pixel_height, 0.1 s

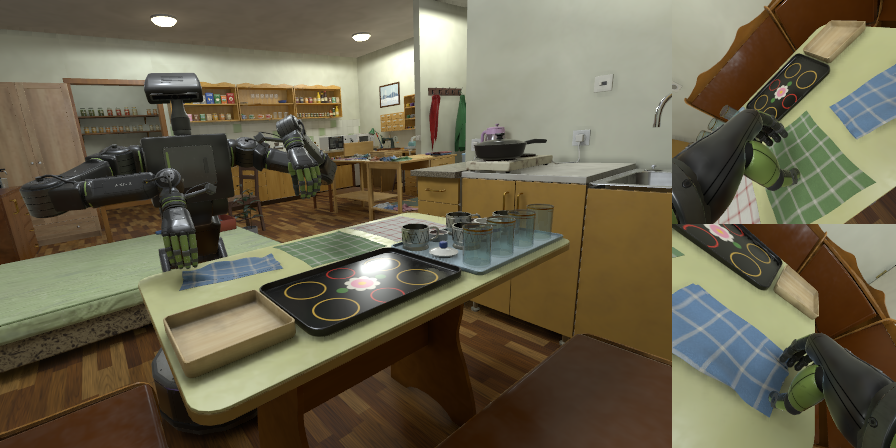R -402 279 878, 0 100 -1, 45 -1 -89, 48, tips 15 15 124, 21 79 125, 4 79 125, -12 79 122, -27 81 109. L -118 151 1065, -1 100 1, -43 -1 90, 52, tips 15 -14 124, 21 -81 125, 4 -81 125, -13 -81 122, -28 -83 109. Base. Camera 328, -2 23 97, 100 7 0

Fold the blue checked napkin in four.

R190263036500501500500t499500500i500501500m500499500r500501500l500500500 L300192177500500500501t500500500i501500500m500500500r500499500l500499500 B500500500
